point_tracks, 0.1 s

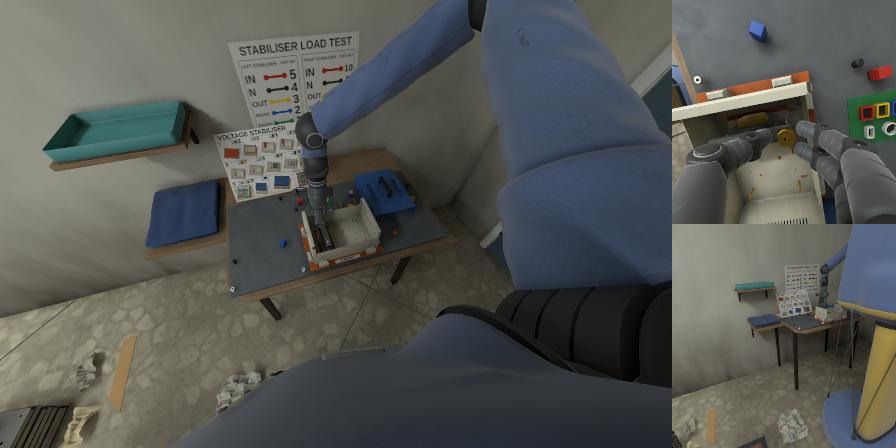R -59 -25 863, 0 60 80, -4 -80 60, 29, tips 0 -27 177, 15 25 178, -15 25 178. Base. Head -17 53. Camera 1572, 0 -60 -80
0: (317.6, 194.6, 0.767)
1: (319.6, 221.6, 0.848)
2: (319.7, 211.7, 0.877)
3: (0.000, -0.027, 0.177)
4: (0.015, 0.025, 0.178)
5: (-0.015, 0.025, 0.178)
base: (0.000, 0.000, 0.000)
head: (-0.300, 0.918)

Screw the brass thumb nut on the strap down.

0: (317.7, 194.7, 0.767)
1: (319.6, 220.9, 0.850)
2: (319.7, 212.5, 0.875)
3: (0.000, -0.021, 0.177)
4: (0.015, 0.019, 0.178)
5: (-0.015, 0.020, 0.178)
